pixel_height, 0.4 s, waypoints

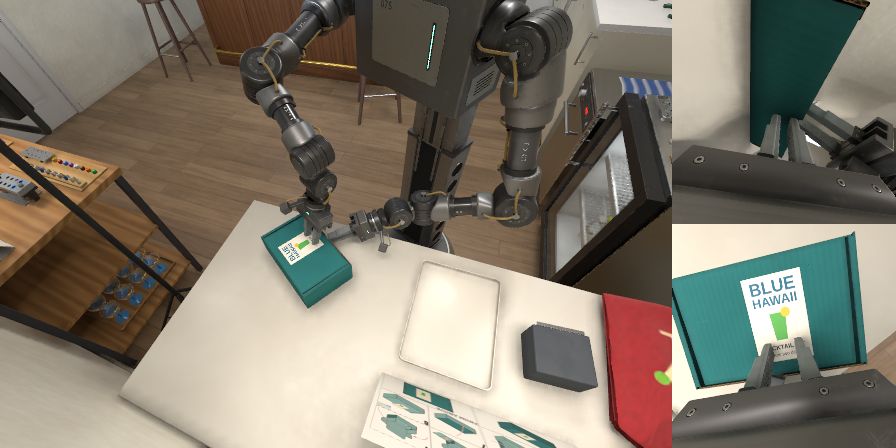R -135 760 521, -22 96 -16, -61 0 80, 30. L -74 791 535, -95 25 -20, -22 -96 -17, 12. Base. Camera 852, -7 80 59, 100 8 0

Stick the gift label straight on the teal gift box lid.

R313235088501503499500 L331237061500500500528 B500500500
